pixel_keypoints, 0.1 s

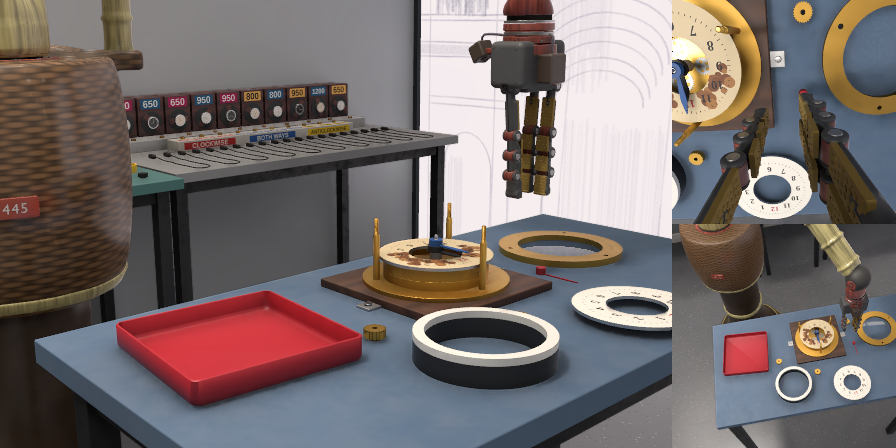R 247 -57 1102, 2 97 23, 76 -16 63, 29. Camera 334, -1 -97 -23

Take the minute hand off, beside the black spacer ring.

R658288482642432482666425483
